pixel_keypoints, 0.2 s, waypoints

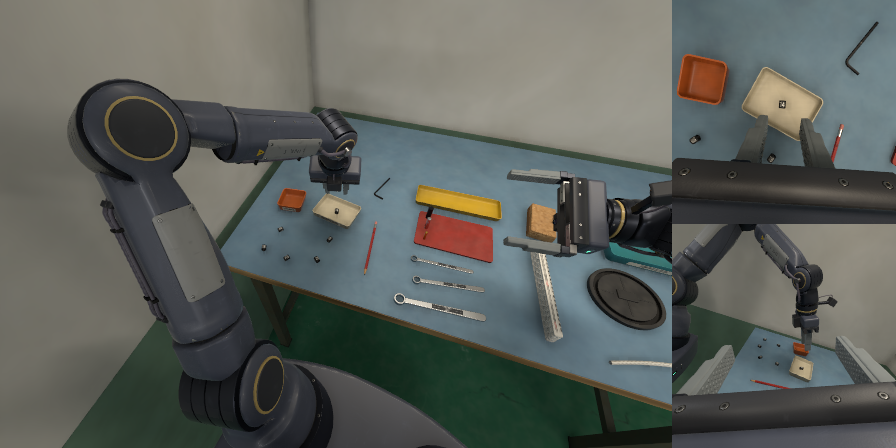R 299 -28 486, -96 -16 22, 21 -94 28, 110. L 2 -89 737, 3 33 94, 100 6 -5, 34. Camera 637, 0 -63 -77

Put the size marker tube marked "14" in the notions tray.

done
